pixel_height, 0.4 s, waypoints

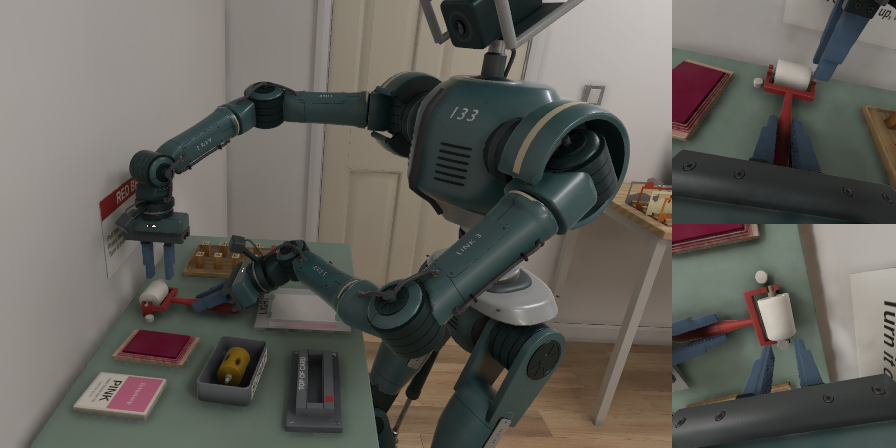R -314 461 850, 0 100 -1, -100 0 3, 26. L -224 500 810, -86 50 3, 4 1 100, 18. Base. Camera 520, 3 37 93, 100 -7 0

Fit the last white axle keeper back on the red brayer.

R148283069501501501500 L200302017500500499482 B500500500
